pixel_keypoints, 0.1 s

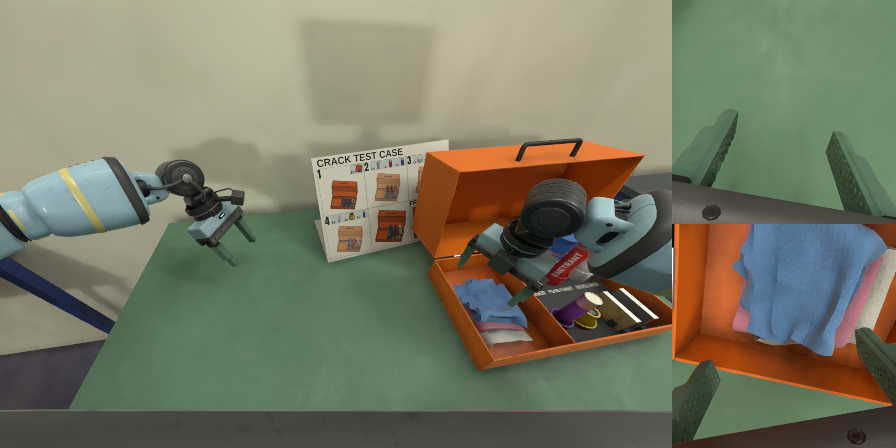R 330 123 490, 0 71 71, 59 57 -57, 105. L -234 63 560, 35 74 57, -26 67 -70, 70. Base. Head 0 44. Camera 550, 0 -72 -70

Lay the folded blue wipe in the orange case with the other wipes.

R676531507623551512673619498 L374481500 B500500500 E500500
